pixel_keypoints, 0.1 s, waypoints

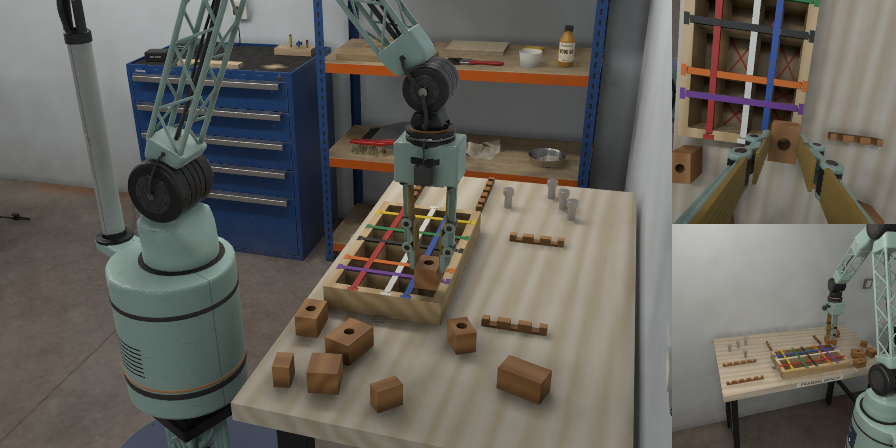R 181 62 1479, 4 91 41, 94 11 -33, 43. Base. Camera 1682, -4 -90 -44

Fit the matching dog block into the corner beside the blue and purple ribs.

R590464509576545509602549511 B500500500
